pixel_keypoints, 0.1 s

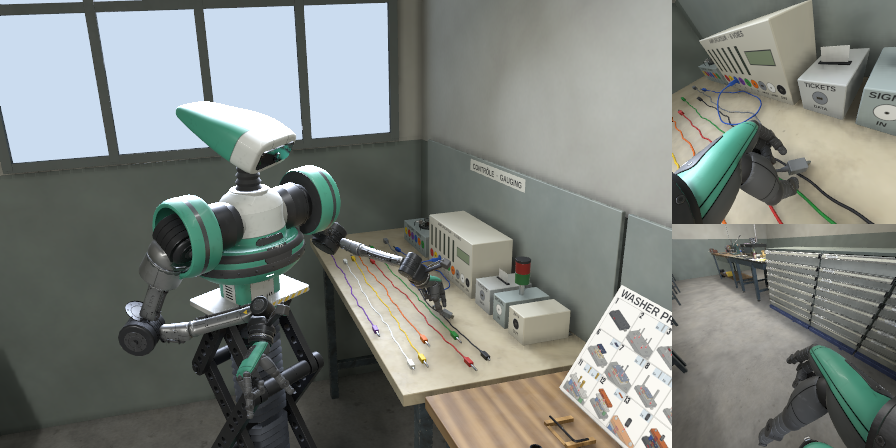R -150 403 1276, 47 87 -16, -70 25 -67, 72, tips 15 -12 123, 15 106 124, 6 43 74, -10 40 66, -22 39 60. L 343 268 1810, 36 92 17, -36 31 -88, 22, tips 15 -21 124, 15 -73 125, 7 -43 74, -10 -40 66, -22 -39 60. Base. Camera 850, -5 -95 -30

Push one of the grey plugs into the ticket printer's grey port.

R410691500448750498418776502t500500500i500500500m500500500r500500500l500500500 L596577501605631503608624499t500500500i500500500m500500500r500500499l500500500 B500500500
